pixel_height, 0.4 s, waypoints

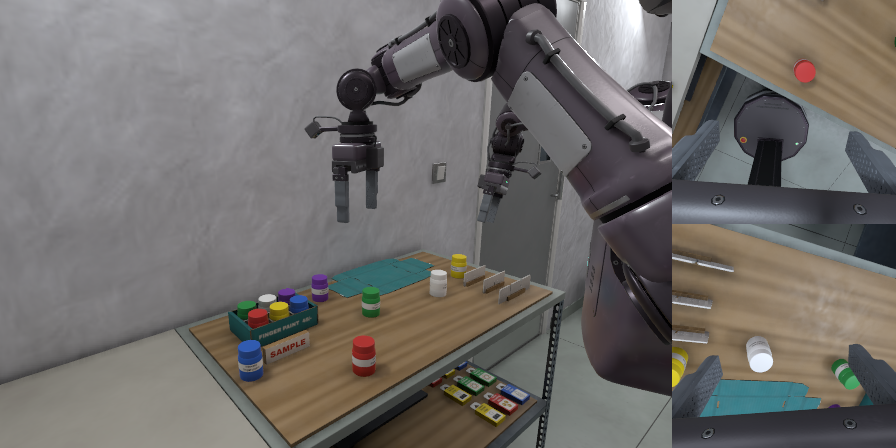R 411 282 1089, -25 96 -12, -51 -24 -83, 110. L 37 167 734, 0 100 0, 48 0 88, 110. Base. Camera 553, -1 26 97, 100 2 0

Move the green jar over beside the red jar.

R479239210490493515500 L357208387500500500500
